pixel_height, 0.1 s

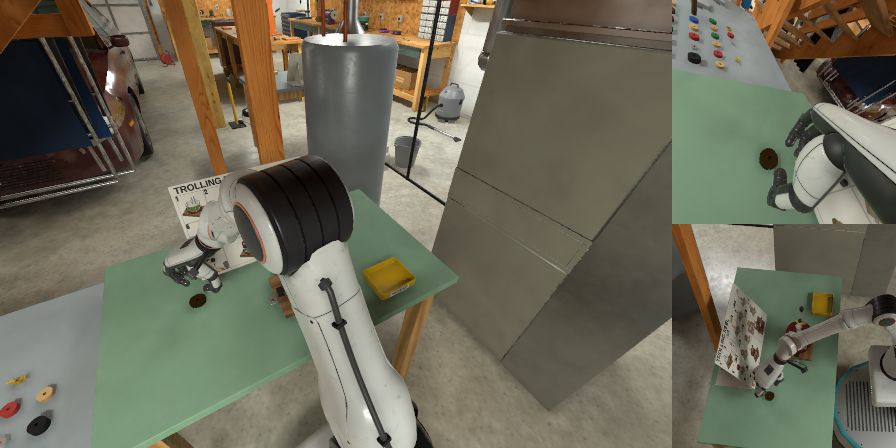R -391 664 521, -1 100 1, -97 -1 26, 28, tips 23 32 154, 23 101 156, 9 62 106, -14 57 94, -30 55 84. Base. Camera 721, 0 63 77, 100 0 0

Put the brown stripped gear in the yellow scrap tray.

R193289052499492502499t500500500i500500500m500500500r500501499l500500499 B500500500
